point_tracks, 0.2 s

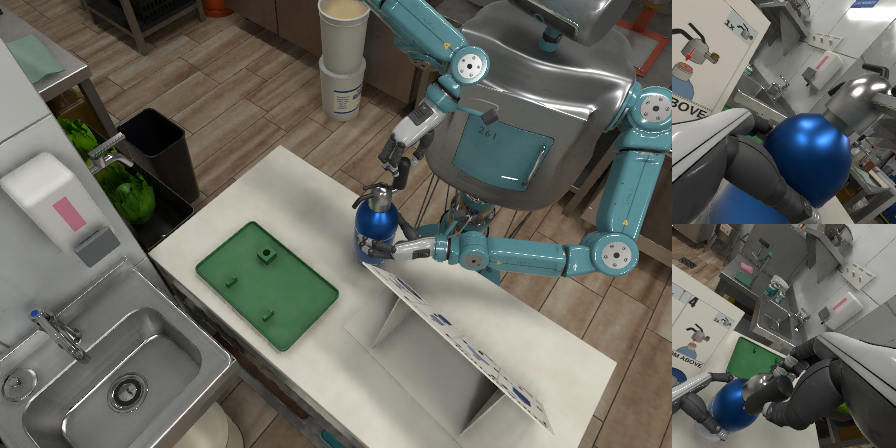R 137 -120 926, -9 60 80, -88 32 -34, 33, tips 15 23 124, 24 71 126, 7 71 125. L 98 6 1070, -68 -54 49, 73 -57 38, 94, tips 15 9 124, 21 -100 125, 4 -99 127. Camera 1030, 2 -55 -83
0: (416.2, 117.6, 0.830)
1: (413.2, 160.1, 0.935)
2: (391.7, 167.4, 0.917)
3: (0.015, 0.023, 0.124)
4: (0.024, 0.071, 0.126)
5: (0.007, 0.071, 0.125)
10: (416.3, 254.7, 1.011)
11: (393.4, 211.7, 1.092)
12: (359.7, 239.6, 1.048)
13: (0.015, 0.009, 0.124)
14: (0.021, -0.100, 0.125)
15: (0.004, -0.099, 0.127)

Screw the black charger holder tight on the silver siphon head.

0: (412.8, 116.2, 0.832)
1: (407.7, 157.7, 0.937)
2: (395.9, 169.4, 0.915)
3: (0.016, 0.028, 0.124)
4: (0.023, 0.065, 0.125)
5: (0.007, 0.067, 0.125)
10: (416.2, 254.9, 1.011)
11: (391.2, 213.6, 1.089)
12: (361.9, 237.9, 1.051)
13: (0.014, -0.029, 0.127)
14: (0.020, -0.079, 0.128)
15: (0.005, -0.081, 0.127)
